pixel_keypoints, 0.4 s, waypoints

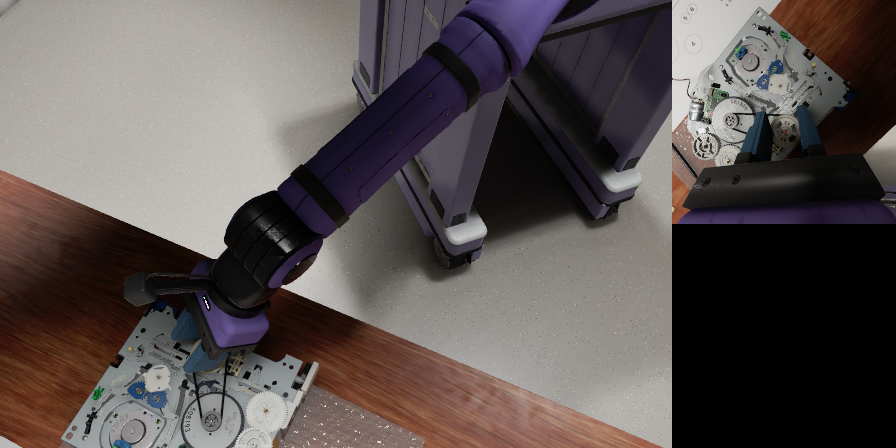R -160 139 712, -52 66 54, -45 -75 48, 32. Camera 780, 0 -55 -84

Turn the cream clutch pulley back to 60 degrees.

R410594499367711503356650504
